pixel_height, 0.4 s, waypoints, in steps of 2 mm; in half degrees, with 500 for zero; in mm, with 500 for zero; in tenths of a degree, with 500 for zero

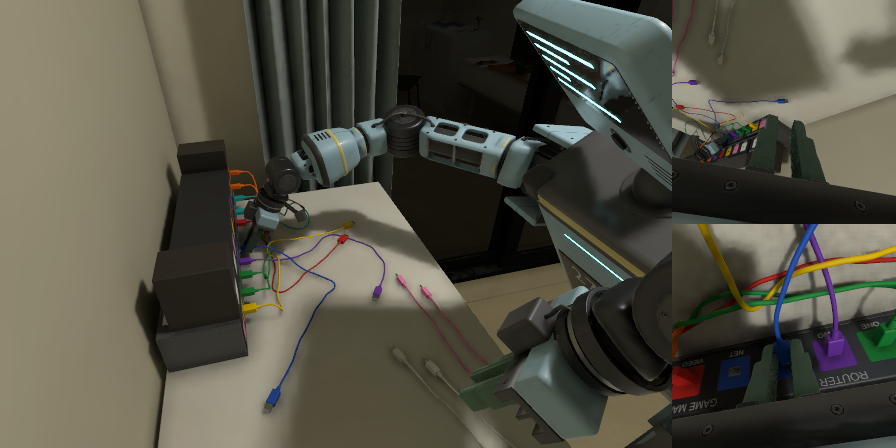R -233 603 806, -48 87 -12, 24 0 -97, 15. L 129 341 224, -39 86 32, -63 1 -77, 14. Base. Camera 1433, -1 56 83, 100 2 0

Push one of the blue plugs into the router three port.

R241245415500500501492 L480388546500500500500 B500500500
